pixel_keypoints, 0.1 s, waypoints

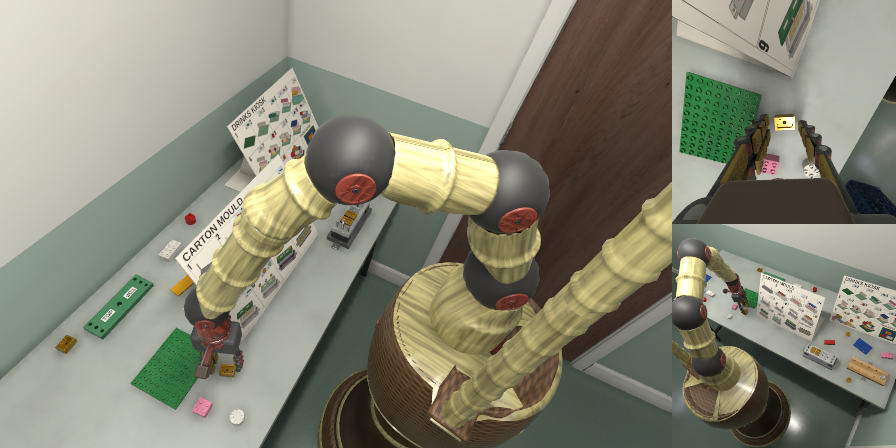R -261 329 930, -10 65 76, 99 12 2, 47. Base. Camera 993, 11 -65 -75

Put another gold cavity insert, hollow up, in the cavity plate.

R384673502375704501403709501 B500500500
